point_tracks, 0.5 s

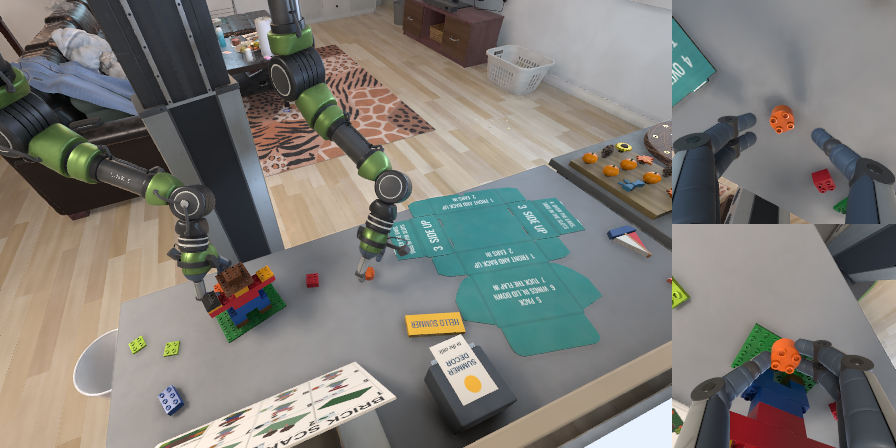R -286 157 786, 14 68 72, 25 -73 63, 23, tips 0 -20 144, 12 20 146, -12 19 146. L 85 110 832, -3 65 76, -49 65 -57, 60, tips 0 39 146, 12 -38 147, -12 -38 147. Base. Camera 735, -6 -68 -73
0: (196.9, 257.5, 0.699)
1: (214.8, 294.2, 0.772)
2: (223.1, 279.3, 0.799)
3: (0.000, -0.020, 0.144)
4: (0.012, 0.020, 0.146)
5: (-0.012, 0.019, 0.146)
10: (373.5, 236.9, 0.741)
11: (360.9, 276.6, 0.809)
12: (374.2, 254.1, 0.855)
13: (0.000, 0.039, 0.146)
14: (0.012, -0.038, 0.147)
15: (-0.012, -0.038, 0.147)
base: (0.000, 0.000, 0.000)

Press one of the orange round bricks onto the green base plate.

0: (192.8, 279.3, 0.703)
1: (212.0, 312.2, 0.778)
2: (219.0, 302.7, 0.795)
3: (0.000, -0.003, 0.138)
4: (0.012, 0.005, 0.141)
5: (-0.012, 0.005, 0.141)
10: (373.6, 236.9, 0.741)
11: (361.0, 276.6, 0.809)
12: (374.3, 254.1, 0.855)
13: (0.000, 0.040, 0.146)
